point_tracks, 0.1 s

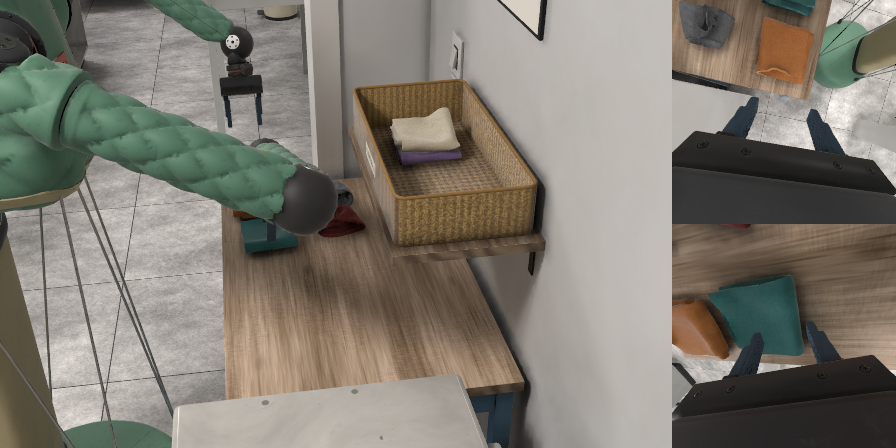R -160 7 1982, -2 74 67, 23 66 -72, 60. L -244 -273 2226, 9 99 11, -99 10 -10, 68. Base. Camera 1871, -3 -85 -52
0: (265.8, 187.2, 1.901)
1: (264.9, 214.9, 2.010)
2: (270.7, 237.0, 1.953)
10: (239.4, 75.9, 2.213)
11: (227.4, 122.5, 2.222)
12: (260.4, 119.6, 2.230)
base: (0.000, 0.000, 0.000)

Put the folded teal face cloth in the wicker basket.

0: (265.8, 192.8, 1.909)
1: (264.9, 220.1, 2.018)
2: (270.7, 242.3, 1.961)
